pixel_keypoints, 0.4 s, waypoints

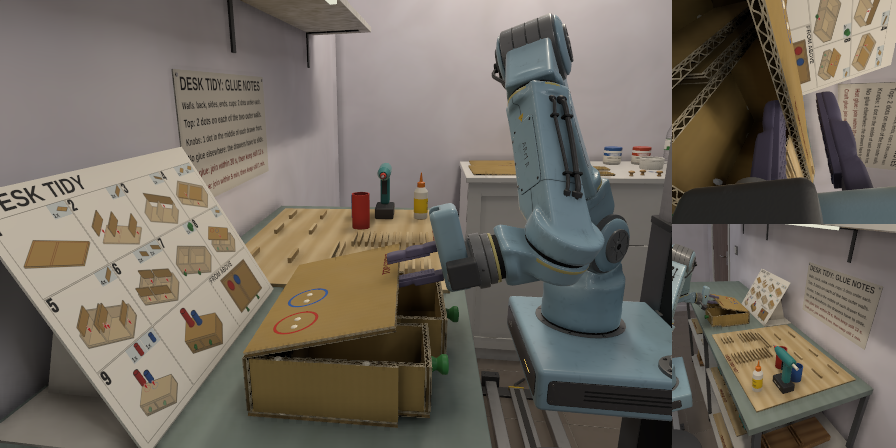R 86 69 619, -95 23 21, -27 -94 -22, 22. Base. Camera 1205, -3 -96 -26

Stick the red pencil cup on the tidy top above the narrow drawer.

R658551500571607503561561502 B500500500
